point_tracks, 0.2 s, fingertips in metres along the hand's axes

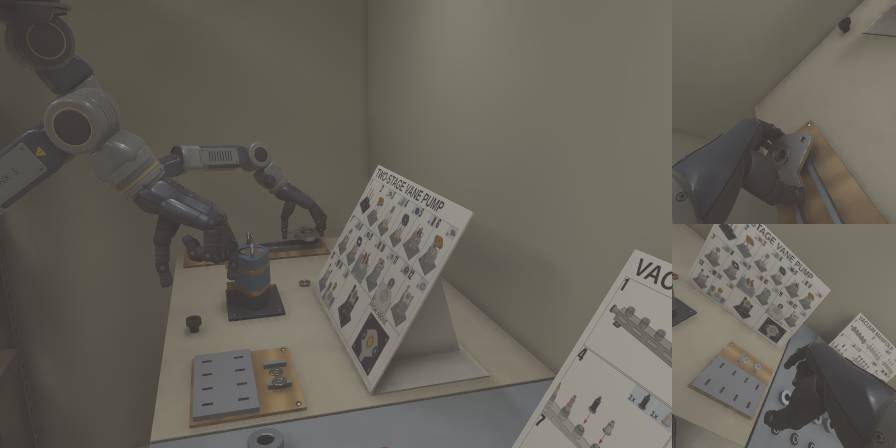R -182 66 725, 1 96 27, 97 -8 22, 47, tips 15 5 125, 15 89 125, 6 43 74, -10 40 66, -22 39 60. L -91 23 1445, 1 94 34, -98 8 -19, 81, tips 16 -3 125, 21 -99 126, 4 -98 125, -12 -94 122, -28 -96 107. Base. Camera 1308, -2 -96 -27
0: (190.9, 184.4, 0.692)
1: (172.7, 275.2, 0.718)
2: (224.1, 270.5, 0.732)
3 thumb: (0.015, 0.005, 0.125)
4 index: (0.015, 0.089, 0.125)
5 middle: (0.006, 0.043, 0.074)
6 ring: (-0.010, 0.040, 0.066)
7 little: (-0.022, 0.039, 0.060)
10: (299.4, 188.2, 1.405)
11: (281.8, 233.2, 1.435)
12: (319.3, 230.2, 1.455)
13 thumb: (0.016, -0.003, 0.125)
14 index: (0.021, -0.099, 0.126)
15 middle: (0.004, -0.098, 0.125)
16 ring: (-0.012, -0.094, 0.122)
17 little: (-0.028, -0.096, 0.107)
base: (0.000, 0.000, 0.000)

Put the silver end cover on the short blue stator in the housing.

0: (190.2, 184.5, 0.692)
1: (172.0, 275.4, 0.717)
2: (223.6, 270.5, 0.731)
4 index: (0.015, 0.090, 0.125)
7 little: (-0.021, 0.039, 0.060)
10: (296.4, 172.1, 1.378)
11: (281.8, 218.3, 1.410)
12: (314.4, 215.6, 1.426)
13 thumb: (0.018, -0.048, 0.117)
14 index: (0.020, -0.072, 0.128)
15 middle: (0.004, -0.082, 0.125)
